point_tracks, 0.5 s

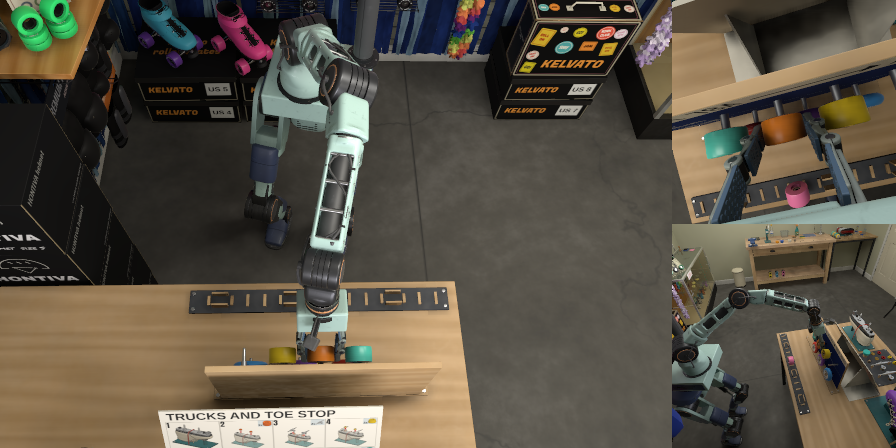R -32 267 1221, -3 68 74, -100 1 -5, 55. Base. Camera 1400, 4 -46 -89
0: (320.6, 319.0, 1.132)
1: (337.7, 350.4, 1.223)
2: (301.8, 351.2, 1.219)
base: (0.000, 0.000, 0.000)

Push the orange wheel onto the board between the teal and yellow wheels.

0: (320.5, 320.1, 1.131)
1: (334.9, 351.3, 1.222)
2: (304.6, 352.0, 1.218)
